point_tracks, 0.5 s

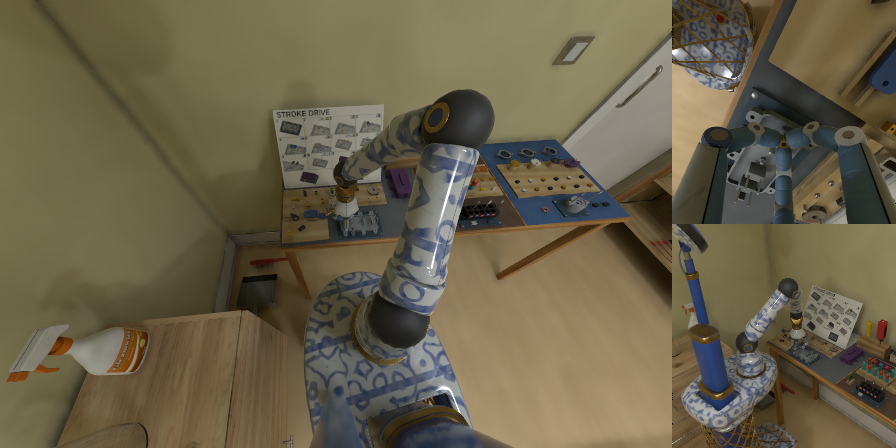R 30 -9 841, 0 53 85, -11 -84 52, 8, tips 0 -12 132, 11 5 132, -10 6 133. Base. Head -14 57. Camera 729, 0 -54 -84
0: (343.9, 201.1, 0.739)
1: (343.4, 223.8, 0.834)
2: (342.4, 217.5, 0.848)
3: (0.000, -0.012, 0.132)
4: (0.011, 0.005, 0.132)
5: (-0.010, 0.006, 0.133)
base: (0.000, 0.000, 0.000)
head: (-0.251, 1.001)

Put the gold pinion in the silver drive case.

0: (344.0, 202.7, 0.746)
1: (343.3, 224.1, 0.843)
2: (342.6, 219.6, 0.854)
3: (0.000, -0.011, 0.131)
4: (0.009, 0.004, 0.130)
5: (-0.008, 0.004, 0.131)
head: (-0.253, 1.000)
